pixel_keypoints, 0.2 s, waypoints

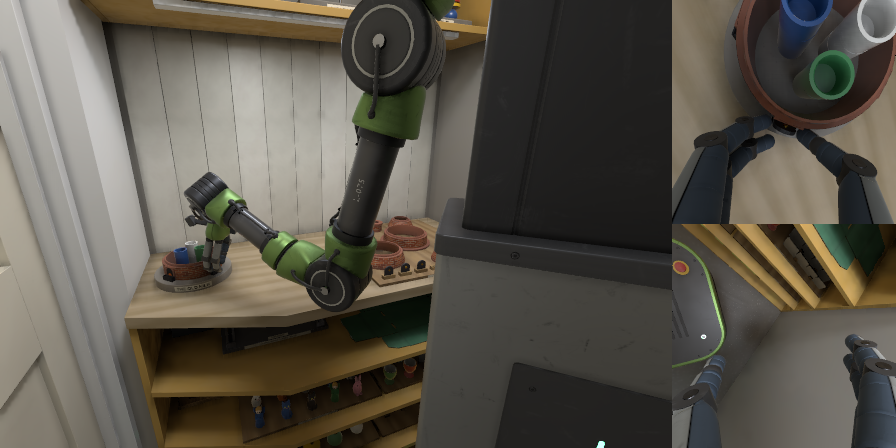R 476 294 697, 10 70 71, 38 -68 62, 126, tips 0 -75 146, 12 74 147, -12 74 147. L -317 105 841, -20 89 41, 10 -40 91, 25, tips 0 22 146, 12 -22 147, -12 -17 145. Base. Camera 1239, 0 -95 -32

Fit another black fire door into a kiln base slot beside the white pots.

R734658500i500500500m500500500 L385498499387549504378564495t500501500i500499500m500497501 B500500500
